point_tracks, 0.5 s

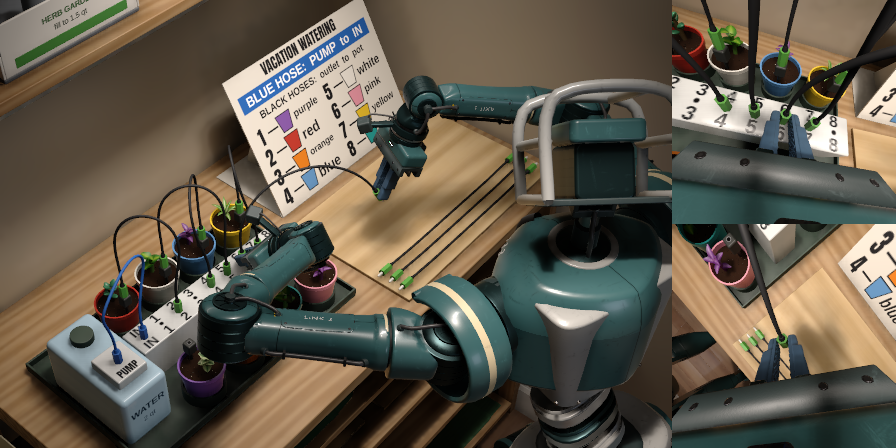R 86 -64 1988, -32 76 56, -39 -65 65, 14. L -163 59 1931, -59 13 80, 63 -54 55, 14. Base. Camera 1488, 1 -72 -69
0: (403.8, 137.0, 1.921)
1: (384.5, 194.4, 1.977)
2: (377.0, 183.1, 1.999)
10: (281.6, 248.2, 1.835)
11: (251.6, 250.5, 1.940)
12: (239.1, 260.8, 1.921)
base: (0.000, 0.000, 0.000)

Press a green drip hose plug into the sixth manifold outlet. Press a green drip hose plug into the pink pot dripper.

0: (403.5, 137.1, 1.921)
1: (382.7, 192.2, 1.982)
2: (378.3, 185.5, 1.995)
10: (281.6, 248.3, 1.835)
11: (254.5, 248.2, 1.944)
12: (236.2, 263.2, 1.917)
base: (0.000, 0.000, 0.001)
